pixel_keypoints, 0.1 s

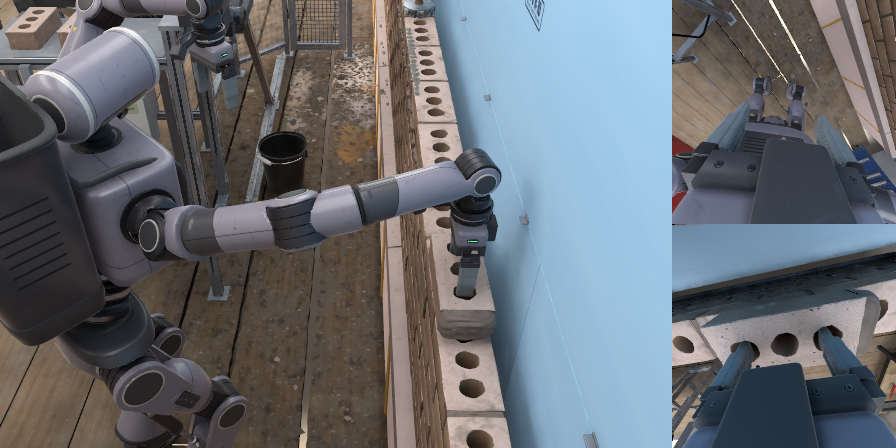R 223 79 1145, 1 77 64, -3 64 -77, 94. L -260 -286 1411, 1 76 65, 69 47 -56, 94. Camera 1900, -1 -76 -65

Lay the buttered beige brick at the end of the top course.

R631494506619539505626605506 L374228500
